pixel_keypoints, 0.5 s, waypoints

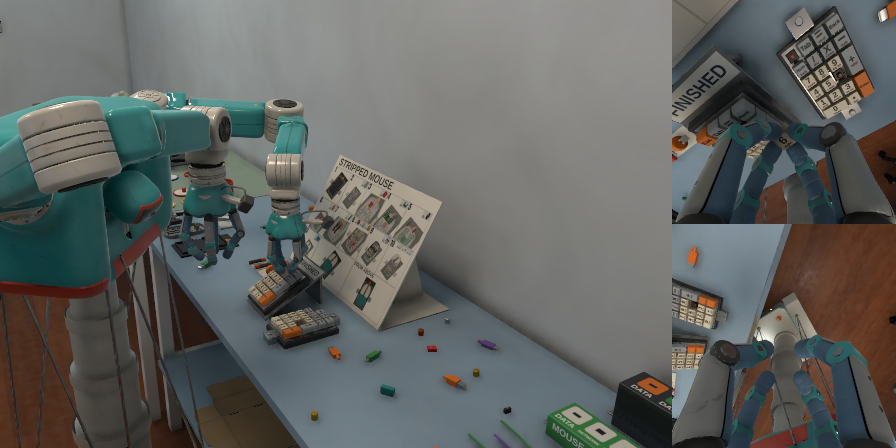R -207 49 1073, 0 93 36, -99 4 -11, 29, tips 0 -21 123, 22 0 123, 0 21 123, -21 0 123. L -104 91 1354, -1 93 36, 62 29 -73, 12, tips 0 13 123, 12 0 123, 0 -12 123, -12 0 123. Base. Camera 702, 1 -93 -37

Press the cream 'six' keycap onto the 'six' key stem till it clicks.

R372440500t500500500i500500500m500501500r500500500 L459532456463615460459609455t500493497i488500495m500510495r512500494 B500500500
